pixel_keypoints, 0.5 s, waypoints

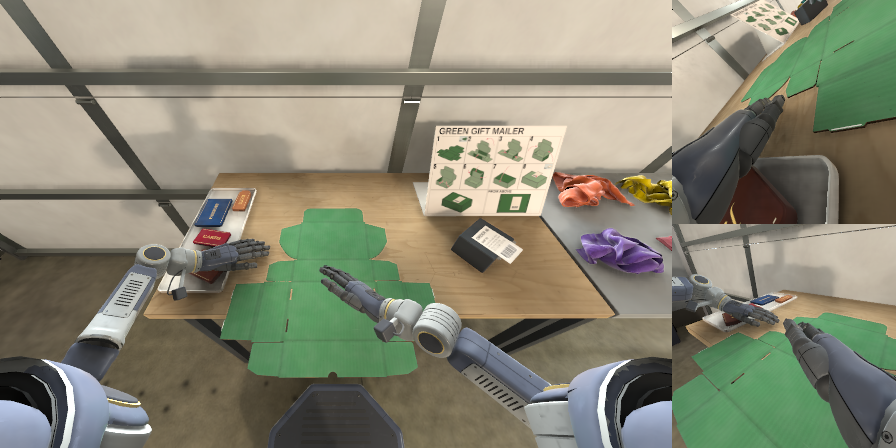R -9 208 555, -67 56 48, -34 -81 47, 29, tips 55 104 74, 27 144 97, 5 153 102, -18 145 98, -40 123 85. L -295 149 741, 26 52 81, -83 55 -9, 30, tips 55 -104 75, 27 -144 97, 5 -153 102, -18 -145 97, -40 -123 85. Base. Head 0 49. Camera 1401, 0 -66 -75

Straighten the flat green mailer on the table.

R532596500504666471488595528t463385549i498468526m501454524r507396470l517415481 L382545500401574500412563499i500501501m500500501r500500500l500500500 B500500501 E500500
